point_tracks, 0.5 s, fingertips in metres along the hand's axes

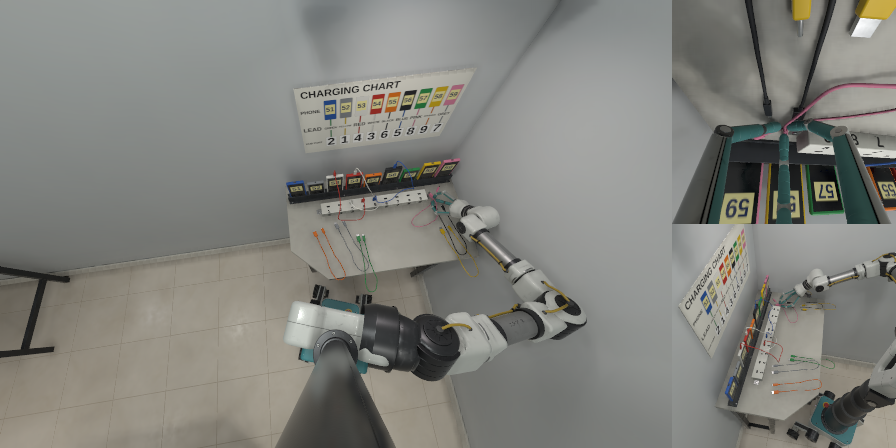R 470 -114 1184, -26 -32 91, -94 -12 -31, 11, tips 0 -12 199, 10 6 199, -11 6 200. Base. Camera 1080, -1 -36 -93
0: (451.6, 205.6, 1.075)
1: (436.9, 199.5, 1.189)
2: (431.5, 198.5, 1.180)
3 thumb: (0.000, -0.012, 0.199)
4 index: (0.010, 0.006, 0.199)
5 middle: (-0.011, 0.006, 0.200)
base: (0.000, 0.000, 0.000)

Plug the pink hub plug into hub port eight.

0: (451.3, 206.0, 1.077)
1: (435.7, 199.7, 1.190)
2: (432.2, 199.1, 1.183)
3 thumb: (0.000, -0.003, 0.200)
4 index: (0.002, 0.001, 0.200)
5 middle: (-0.003, 0.002, 0.200)
